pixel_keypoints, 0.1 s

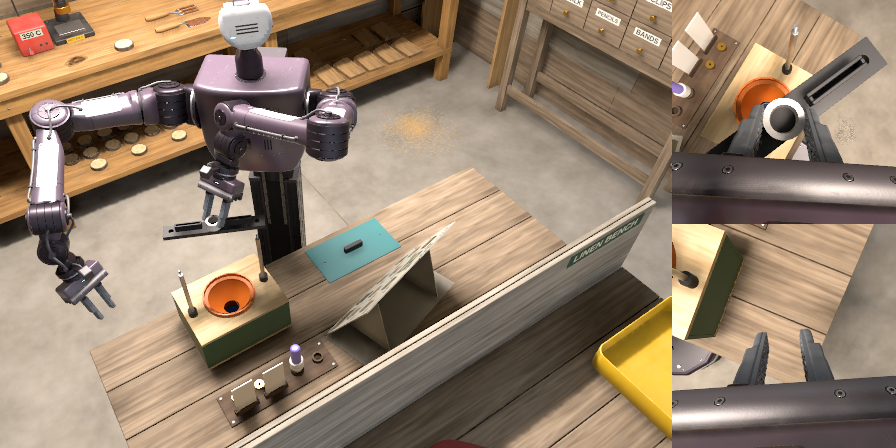R -589 216 1486, 37 77 52, -50 63 -59, 30. L -321 -13 1534, -28 91 32, -85 -38 36, 39. Base. Camera 2231, -1 -68 -73

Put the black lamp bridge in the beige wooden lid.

R241575500276615500262636500 L386428500374489495380494504 B504477543
